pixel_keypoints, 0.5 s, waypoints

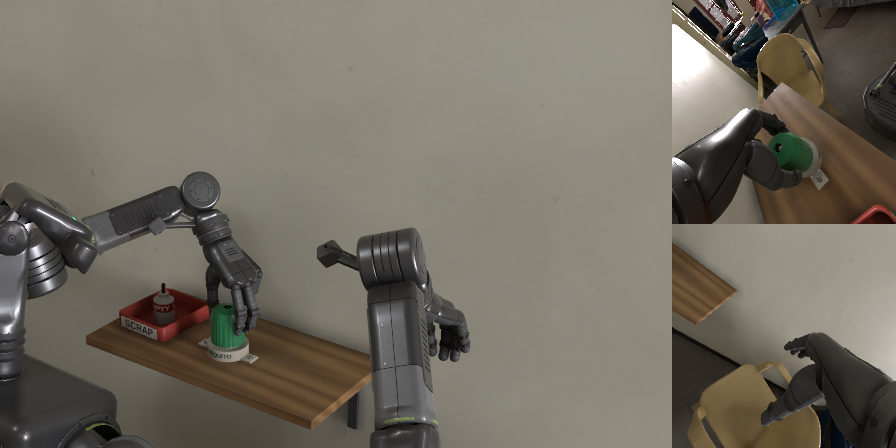R 103 187 1472, -4 92 38, 56 -30 77, 96, tips 15 -12 123, 21 106 124, 4 106 125, -13 107 122, -28 104 102. L -184 164 1928, -4 92 38, -69 -30 66, 57, tips 16 -9 125, 24 -81 125, 7 -81 126, -10 -43 56, -22 -42 51. Base. Camera 962, 4 -92 -38

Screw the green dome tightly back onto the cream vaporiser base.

R582587500 L392546499367640485417640514t499503500i499494500m500494500r500502506l501503507 B500500500
